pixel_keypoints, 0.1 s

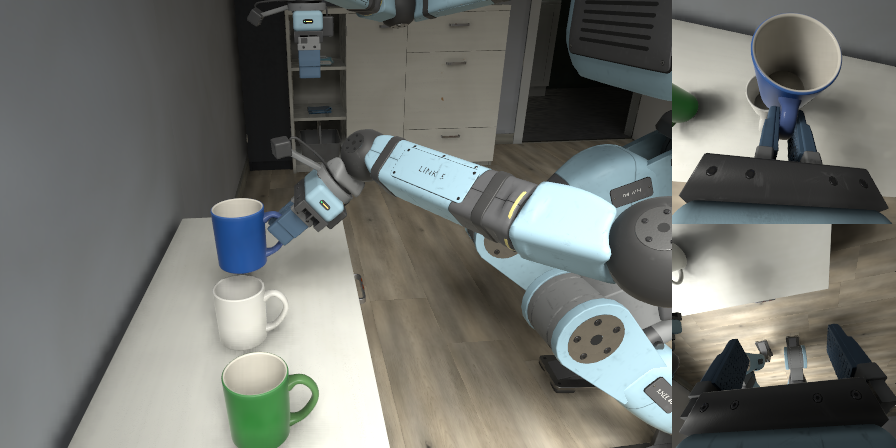R -52 -306 991, 2 91 41, -7 -41 91, 94. L -84 8 783, -75 63 22, -7 -41 91, 14. Camera 508, -2 -91 -41

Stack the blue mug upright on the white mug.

R470166500 L502446477442518469442527485
